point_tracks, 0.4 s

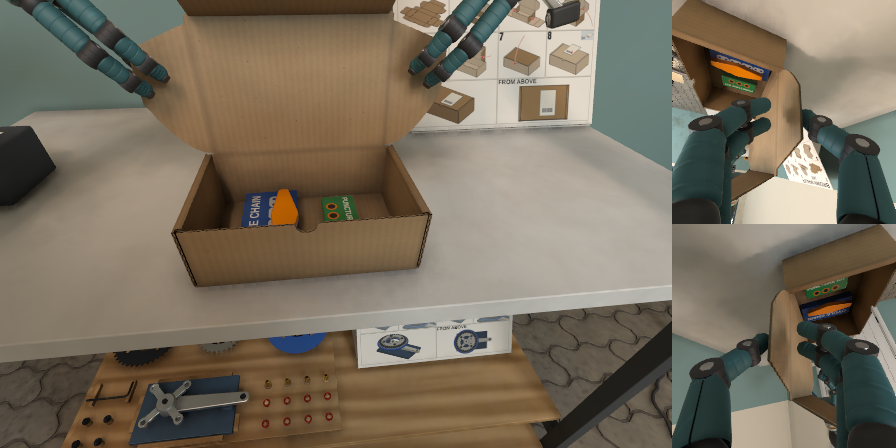R 107 -186 375, -60 59 54, -15 58 -80, 26, tips 0 -22 146, 12 21 146, -12 21 147. L -204 -162 345, 56 49 67, -43 -51 74, 26, tips 0 22 145, 12 -21 146, -12 -21 147. Base. Head -8 39. Camera 1047, 0 -78 -63
0: (520.4, -43.8, 0.311)
1: (425.1, 59.6, 0.394)
2: (428.0, 66.6, 0.357)
3: (0.000, -0.022, 0.146)
4: (0.012, 0.021, 0.146)
5: (-0.012, 0.021, 0.147)
10: (4.6, -45.4, 0.265)
11: (144.6, 68.2, 0.362)
12: (144.5, 75.4, 0.327)
13: (0.000, 0.022, 0.145)
14: (0.012, -0.021, 0.146)
15: (-0.012, -0.021, 0.147)
base: (0.000, 0.000, 0.000)
head: (-0.142, 0.679)

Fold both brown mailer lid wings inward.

0: (520.6, -44.3, 0.311)
1: (425.5, 59.7, 0.391)
2: (427.8, 65.5, 0.360)
3: (0.000, -0.017, 0.146)
4: (0.012, 0.016, 0.146)
5: (-0.012, 0.015, 0.147)
10: (4.9, -45.9, 0.264)
11: (144.9, 68.3, 0.359)
12: (145.1, 74.3, 0.330)
13: (0.000, 0.017, 0.145)
14: (0.012, -0.017, 0.146)
15: (-0.012, -0.016, 0.147)
